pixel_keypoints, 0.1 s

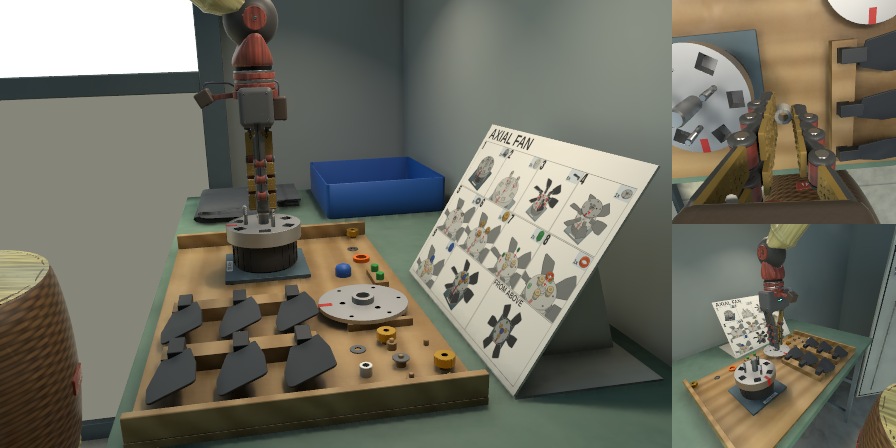R -120 -40 946, 3 96 26, 12 26 -96, 14. Base. Camera 387, -3 -96 -28

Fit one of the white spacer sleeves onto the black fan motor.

R410336546415439542415444549 B500500500
